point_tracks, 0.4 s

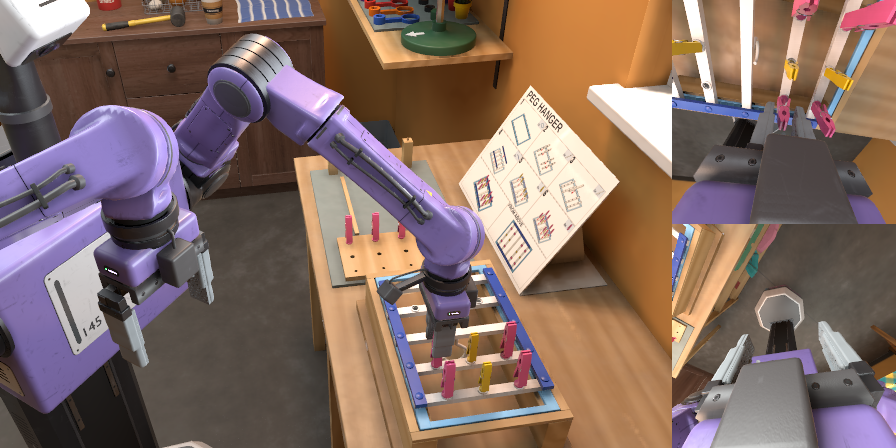R -180 103 676, 2 80 60, -51 53 -68, 94. L 159 181 974, 2 80 60, 14 60 -79, 28. Base. Camera 910, -2 -80 -60
0: (145.0, 231.1, 0.603)
1: (202.5, 287.4, 0.714)
2: (129.4, 354.8, 0.637)
10: (443.9, 282.3, 0.901)
11: (441.9, 351.3, 0.955)
12: (433.5, 328.4, 0.993)
base: (0.000, 0.000, 0.000)

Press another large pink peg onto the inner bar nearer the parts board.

0: (145.0, 231.3, 0.603)
1: (202.5, 287.6, 0.715)
2: (129.4, 355.0, 0.637)
10: (444.1, 273.0, 0.893)
11: (442.0, 343.1, 0.947)
12: (433.5, 320.3, 0.984)
